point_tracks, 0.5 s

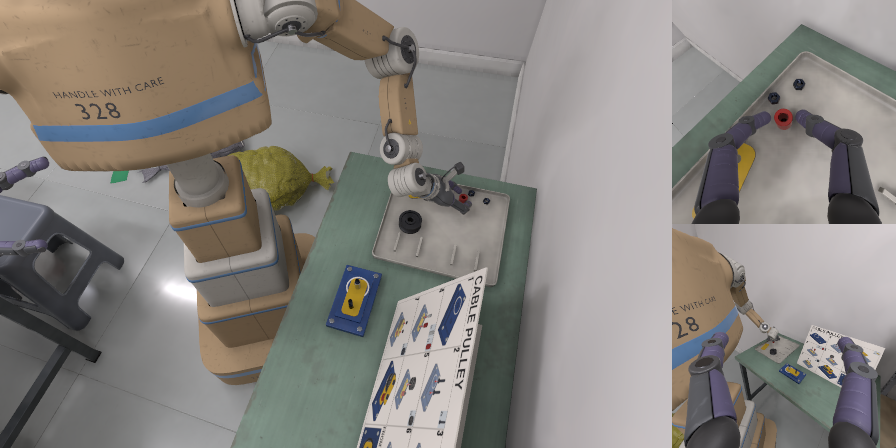R -410 -28 614, 95 -28 17, 32 79 -53, 126, tips 0 -74 146, 0 74 147. L 325 -69 1152, 71 12 69, 38 77 -52, 29, tips 0 22 146, 0 -23 146. Base. Camera 993, -8 -53 -84
0: (-60.4, 226.7, 0.594)
1: (37.1, 164.2, 0.653)
2: (33.9, 245.7, 0.576)
3: (0.000, -0.074, 0.146)
4: (0.000, 0.074, 0.147)
10: (435.6, 188.2, 1.069)
11: (466.6, 203.3, 1.139)
12: (456.7, 189.3, 1.164)
13: (0.000, 0.022, 0.146)
14: (0.000, -0.023, 0.146)
base: (0.000, 0.000, 0.000)

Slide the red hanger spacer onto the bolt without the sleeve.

0: (-60.4, 226.6, 0.594)
1: (37.0, 164.1, 0.653)
2: (33.8, 245.6, 0.576)
10: (435.5, 188.5, 1.071)
11: (463.6, 200.4, 1.148)
12: (458.8, 193.6, 1.161)
13: (0.000, 0.012, 0.146)
14: (0.000, -0.016, 0.146)
